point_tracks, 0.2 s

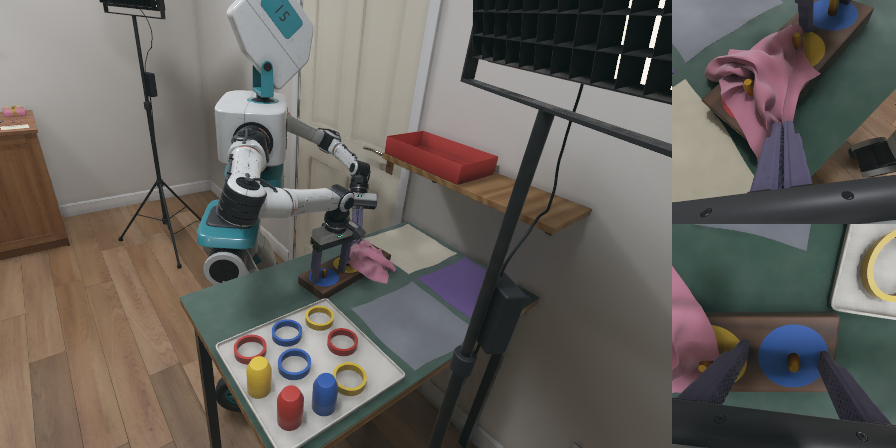R -22 148 1148, -13 83 54, -80 23 -55, 89. L 71 54 1343, -6 98 -21, -100 -8 -6, 2. Base. Camera 723, 8 -87 -48
0: (332.5, 239.8, 1.084)
1: (341.9, 266.8, 1.178)
2: (312.6, 277.8, 1.118)
10: (357.1, 205.3, 1.368)
11: (352.3, 238.1, 1.342)
12: (358.4, 238.5, 1.344)
base: (0.000, 0.000, 0.000)

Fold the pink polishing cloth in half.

0: (331.3, 245.3, 1.087)
1: (340.7, 271.6, 1.183)
2: (311.0, 283.0, 1.122)
10: (359.5, 204.5, 1.386)
11: (355.7, 237.3, 1.367)
12: (361.2, 237.6, 1.369)
